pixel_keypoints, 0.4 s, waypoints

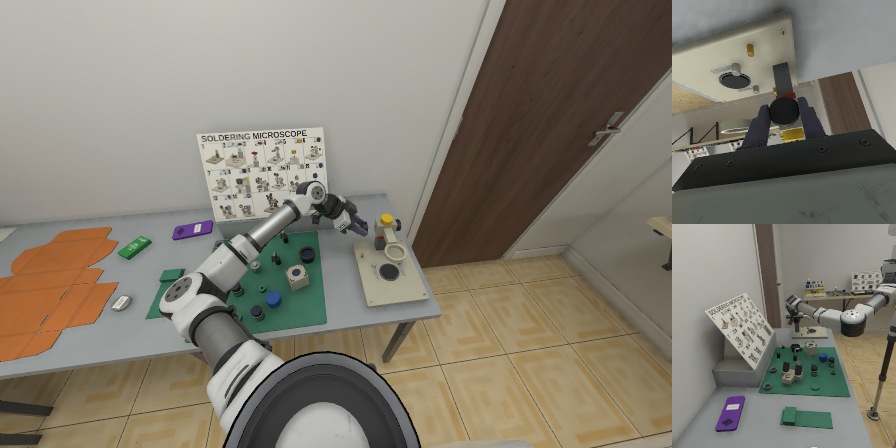R 87 12 745, 70 43 57, -12 -71 69, 38. Base. Camera 677, 0 -70 -72

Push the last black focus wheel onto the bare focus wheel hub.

R505479504531512509527497499 B500500500
